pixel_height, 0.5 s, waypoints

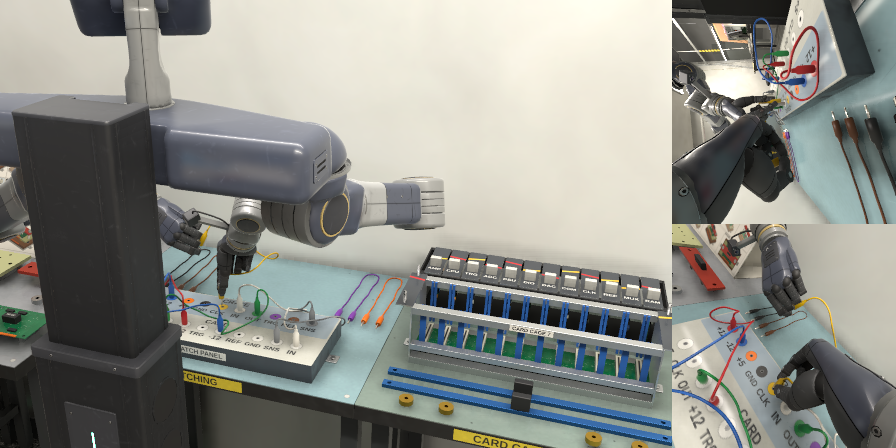R -223 701 1315, -20 98 -9, -18 5 98, 0, tips 14 37 124, 17 56 125, 6 45 63, -10 43 56, -22 42 51. L -288 688 1464, 74 62 27, -34 0 94, 0, tips 18 -38 106, 19 -51 108, 6 -45 63, -10 -42 57, -22 -42 51. Base. Camera 787, 0 39 92, 100 -1 0

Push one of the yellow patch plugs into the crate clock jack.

R221286086t504528488i505472486m500500500r500500500l500500501 L201249099t500494497i501507496m500500501r500500500l501500501
